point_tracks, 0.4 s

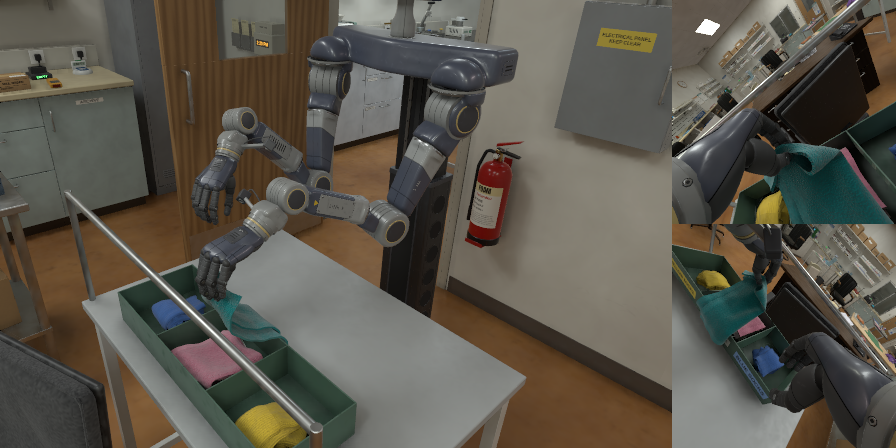R -281 -23 1211, -7 92 39, -37 34 -86, 43, tips 15 18 124, 21 76 125, 4 76 125, -12 76 121, -27 78 109. L -242 128 974, -28 93 23, 68 2 73, 2, tips 11 -40 123, 21 -56 126, 4 -58 126, -13 -51 122, -27 -52 110. Base. Camera 794, 4 -89 -46
0: (218.4, 166.3, 1.164)
1: (226.6, 209.6, 1.238)
2: (211.8, 218.0, 1.184)
3: (0.015, 0.018, 0.124)
4: (0.021, 0.076, 0.125)
5: (0.004, 0.076, 0.125)
6: (-0.012, 0.076, 0.121)
7: (-0.027, 0.078, 0.109)
10: (225.2, 231.7, 0.946)
11: (216.1, 288.1, 0.983)
12: (206.5, 289.0, 0.966)
13: (0.011, -0.040, 0.123)
14: (0.021, -0.056, 0.126)
15: (0.004, -0.058, 0.126)
16: (-0.013, -0.051, 0.122)
17: (-0.027, -0.052, 0.110)
base: (0.000, 0.000, 0.000)

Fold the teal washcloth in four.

0: (218.3, 166.3, 1.164)
1: (226.6, 209.6, 1.238)
2: (211.7, 218.0, 1.184)
10: (215.8, 244.9, 0.943)
11: (200.6, 302.0, 0.968)
12: (191.8, 302.0, 0.953)
13: (0.018, -0.060, 0.115)
14: (0.020, -0.044, 0.121)
15: (0.004, -0.051, 0.123)
16: (-0.013, -0.050, 0.122)
17: (-0.028, -0.052, 0.109)
